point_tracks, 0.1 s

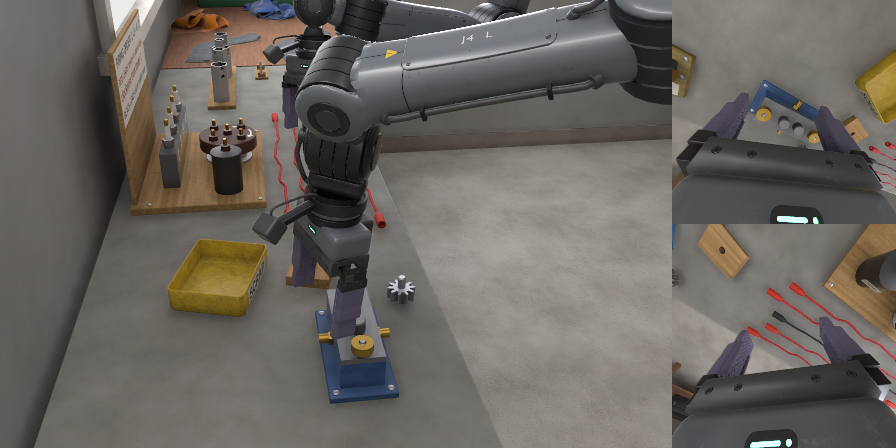R -41 -176 1172, -3 93 37, -78 -25 57, 94. L -16 93 791, -11 84 52, -47 -51 72, 94. Base. Camera 1465, 0 -87 -50
0: (313.3, 56.5, 1.128)
1: (336.7, 130.4, 1.140)
2: (288.4, 119.7, 1.205)
10: (332.4, 215.2, 0.729)
11: (300.9, 272.8, 0.832)
12: (344.1, 328.8, 0.751)
base: (0.000, 0.000, 0.000)

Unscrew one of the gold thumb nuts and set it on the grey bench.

0: (313.3, 56.8, 1.129)
1: (336.7, 130.7, 1.140)
2: (288.5, 120.0, 1.205)
10: (337.8, 221.3, 0.735)
11: (312.5, 287.7, 0.823)
12: (339.7, 324.0, 0.769)
